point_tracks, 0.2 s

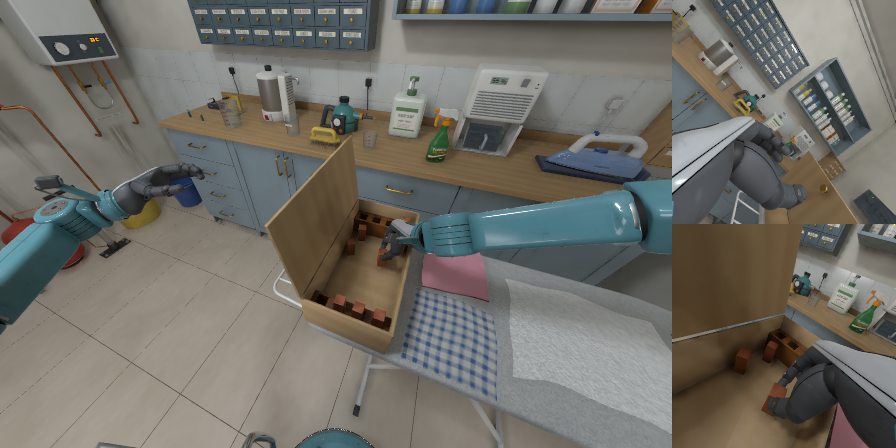R 125 72 578, -34 66 67, 9 -68 73, 8, tips 15 31 124, 15 63 125, 6 44 64. L -309 -91 465, 98 -1 -18, -13 68 -72, 47, tips 15 -16 124, 21 -78 126, 4 -78 125. Base. Head 6 43. Camera 1398, 0 -73 -68
0: (409.7, 219.4, 0.498)
1: (383.8, 255.0, 0.568)
2: (383.1, 246.7, 0.588)
3: (0.015, 0.031, 0.124)
4: (0.015, 0.063, 0.125)
5: (0.006, 0.044, 0.064)
10: (138.3, 181.4, 0.486)
11: (175.8, 188.1, 0.441)
12: (195.3, 170.8, 0.489)
13: (0.015, -0.016, 0.124)
14: (0.021, -0.078, 0.126)
15: (0.004, -0.078, 0.125)
base: (0.000, 0.000, 0.000)
head: (0.101, 0.752)

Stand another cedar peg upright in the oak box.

0: (411.9, 211.4, 0.481)
1: (384.9, 247.8, 0.554)
2: (384.4, 241.8, 0.569)
3: (0.015, 0.040, 0.122)
4: (0.016, 0.055, 0.122)
5: (0.006, 0.044, 0.063)
10: (138.1, 181.3, 0.486)
11: (175.6, 188.0, 0.440)
12: (195.1, 170.7, 0.488)
13: (0.016, -0.016, 0.124)
14: (0.021, -0.078, 0.125)
15: (0.004, -0.077, 0.125)
